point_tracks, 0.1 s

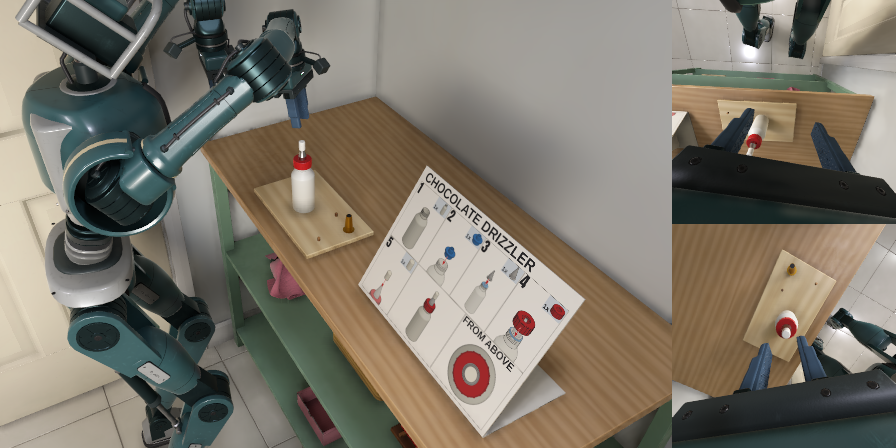R -80 -237 1419, 13 80 58, -35 58 -73, 34. L -255 -271 1380, 0 78 63, -33 -59 74, 76. Base. Camera 965, 0 -78 -63
0: (289.8, 66.1, 1.349)
1: (303.8, 111.4, 1.439)
2: (294.2, 122.7, 1.399)
10: (210.9, 45.7, 1.304)
11: (213.5, 88.7, 1.415)
12: (222.0, 108.6, 1.344)
base: (0.000, 0.000, 0.000)

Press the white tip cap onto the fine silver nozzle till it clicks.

0: (288.1, 56.1, 1.336)
1: (302.2, 102.5, 1.426)
2: (292.5, 113.6, 1.386)
10: (211.0, 45.8, 1.304)
11: (213.6, 88.8, 1.415)
12: (222.1, 108.7, 1.344)
